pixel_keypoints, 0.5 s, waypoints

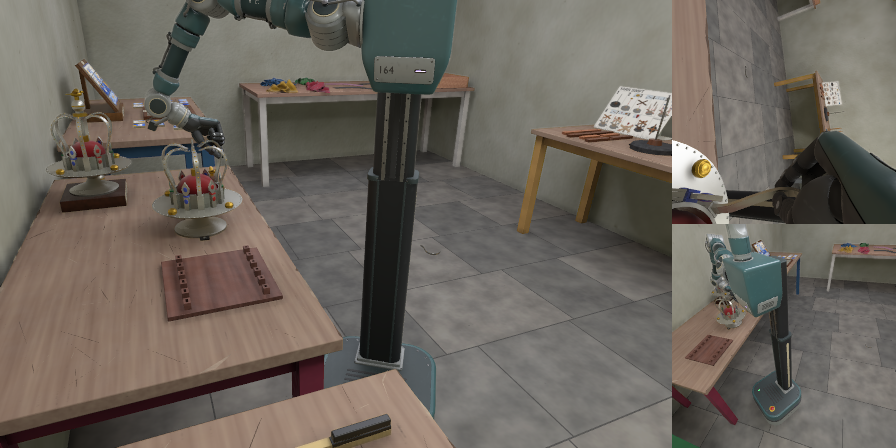R -358 -212 1369, 51 85 12, 50 -41 76, 0, tips 14 43 122, 16 58 127, 6 45 63, -10 44 56, -22 42 51. Base. Camera 1308, 3 -92 -40

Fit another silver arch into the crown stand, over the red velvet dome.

R360340499377394496385389503t501485502i500508499m500499506r500497506l501498505 B500500500
